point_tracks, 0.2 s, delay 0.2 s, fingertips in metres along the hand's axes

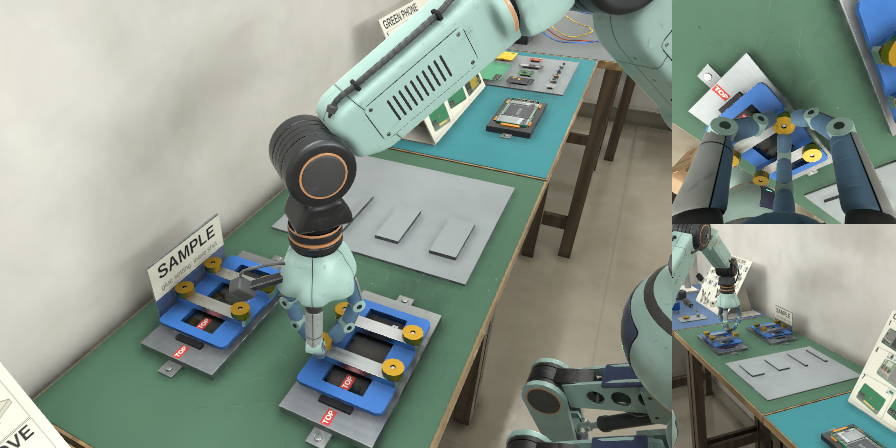R -19 144 686, 2 83 56, 10 -56 82, 20, tips 0 -18 145, 16 8 145, -16 9 145. Base. Camera 554, -2 -83 -56
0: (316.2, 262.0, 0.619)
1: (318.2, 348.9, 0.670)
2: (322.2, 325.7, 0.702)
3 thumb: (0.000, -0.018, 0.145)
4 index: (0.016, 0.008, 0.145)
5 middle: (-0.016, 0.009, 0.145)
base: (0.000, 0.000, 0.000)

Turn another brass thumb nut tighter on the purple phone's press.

0: (316.3, 262.0, 0.619)
1: (317.0, 343.7, 0.677)
2: (324.6, 329.8, 0.696)
3 thumb: (0.001, 0.001, 0.135)
4 index: (-0.013, 0.003, 0.128)
5 middle: (0.004, -0.012, 0.129)
